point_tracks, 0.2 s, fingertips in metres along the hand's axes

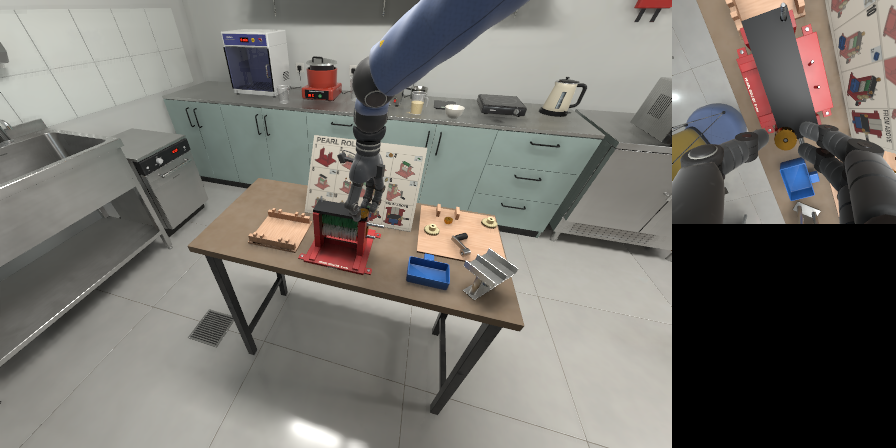R 78 -42 770, 0 77 63, 61 -50 61, 38, tips 0 -31 177, 15 29 178, -15 30 178. Base. Head 2 39. Camera 649, 0 -77 -63
0: (365.1, 171.2, 0.694)
1: (356.4, 213.4, 0.752)
2: (367.5, 203.8, 0.788)
3 thumb: (0.000, -0.031, 0.177)
4 index: (0.015, 0.029, 0.178)
5 middle: (-0.015, 0.030, 0.178)
base: (0.000, 0.000, 0.000)
head: (0.036, 0.680)

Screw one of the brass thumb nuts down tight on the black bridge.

0: (364.9, 171.2, 0.694)
1: (357.0, 212.8, 0.754)
2: (366.9, 204.4, 0.786)
3 thumb: (0.000, -0.025, 0.176)
4 index: (0.015, 0.025, 0.178)
5 middle: (-0.015, 0.025, 0.178)
